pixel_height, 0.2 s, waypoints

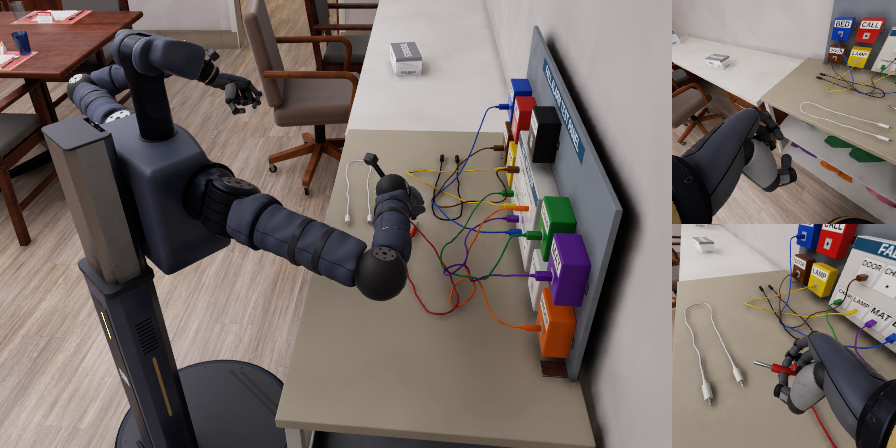R 115 866 1291, -30 86 41, 81 0 58, 0, tips 18 36 106, 19 59 108, 7 45 63, -10 43 56, -22 42 50. L -271 716 1600, 36 87 -35, -70 0 -72, 13, tips 17 -27 107, 17 -67 107, 6 -43 74, -10 -40 66, -21 -39 59. Base. Camera 941, -2 57 82, 100 4 0

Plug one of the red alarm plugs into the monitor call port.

R395208085499510502499t501509495i501492496m500500500r500500500l501499501 L249111225500500500499t500500500i500500500m500500500l500501499 B500500500
